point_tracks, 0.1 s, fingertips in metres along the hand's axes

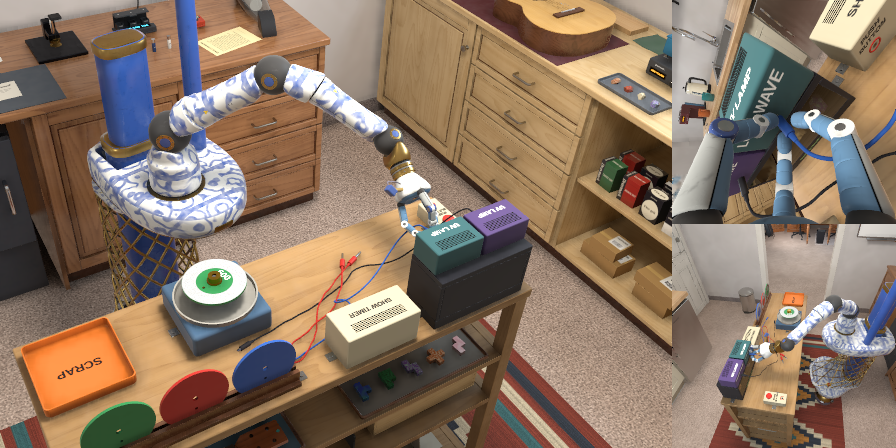R 228 17 1866, 39 90 -21, -29 33 90, 18, tips 0 -16 144, 15 9 145, -14 9 145. Base. Camera 1385, 5 -76 -64
0: (409.0, 186.2, 1.892)
1: (432.3, 227.6, 1.850)
2: (426.0, 232.7, 1.883)
3 thumb: (0.000, -0.016, 0.144)
4 index: (0.015, 0.009, 0.145)
5 middle: (-0.014, 0.009, 0.145)
base: (0.000, 0.000, 0.000)

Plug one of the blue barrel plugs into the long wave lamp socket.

0: (404.9, 187.3, 1.910)
1: (430.5, 224.6, 1.854)
2: (424.0, 232.5, 1.892)
3 thumb: (0.000, -0.021, 0.146)
4 index: (0.018, 0.010, 0.147)
5 middle: (-0.017, 0.010, 0.146)
